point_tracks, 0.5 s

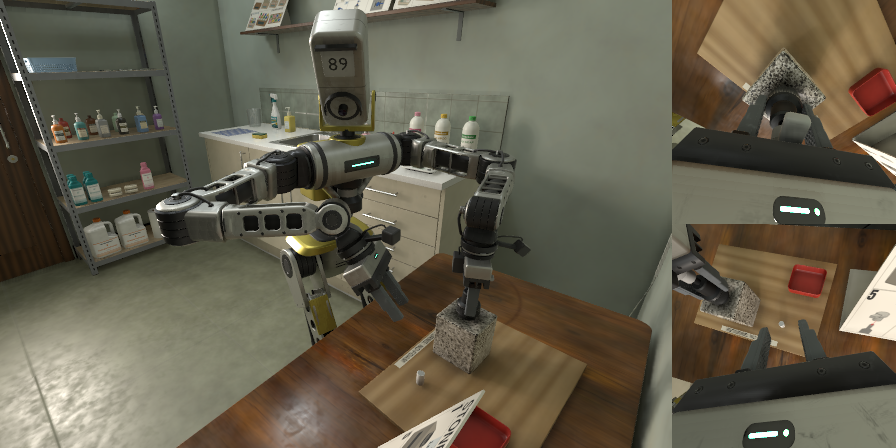R 117 154 659, 58 80 13, -35 39 -85, 40. L 289 169 761, 3 91 41, -28 40 -87, 48. Base. Camera 626, -2 -91 -41
0: (360.4, 254.5, 0.644)
1: (400.3, 296.0, 0.685)
2: (393.8, 314.8, 0.634)
10: (476.3, 252.4, 0.711)
11: (469.6, 310.8, 0.731)
12: (468.0, 292.0, 0.790)
base: (0.000, 0.000, 0.000)

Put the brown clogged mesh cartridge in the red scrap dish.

0: (360.2, 254.2, 0.645)
1: (400.1, 295.8, 0.685)
2: (393.6, 314.6, 0.634)
10: (476.2, 250.4, 0.710)
11: (471.5, 307.7, 0.733)
12: (465.3, 291.4, 0.786)
